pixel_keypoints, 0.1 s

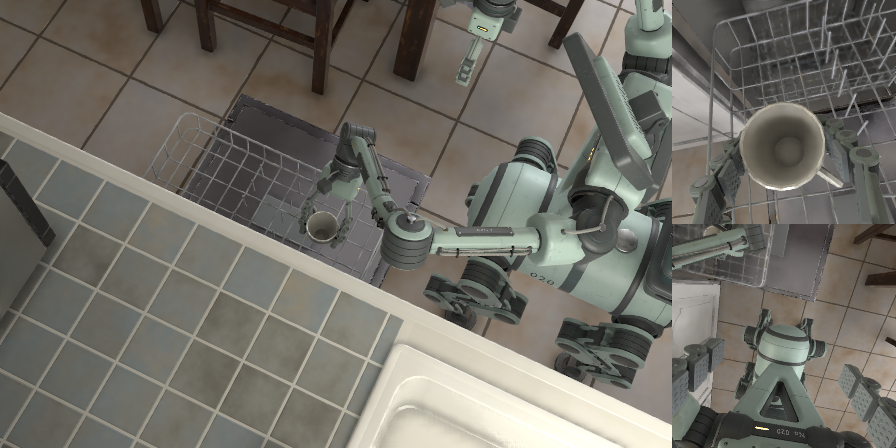R 253 -307 1552, -6 38 92, 43 -83 37, 116. L -35 21 1884, -33 84 44, -90 -41 11, 68. Camera 2378, 6 -38 -92

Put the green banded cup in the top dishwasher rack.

R651189500 L501451511468507510499529511
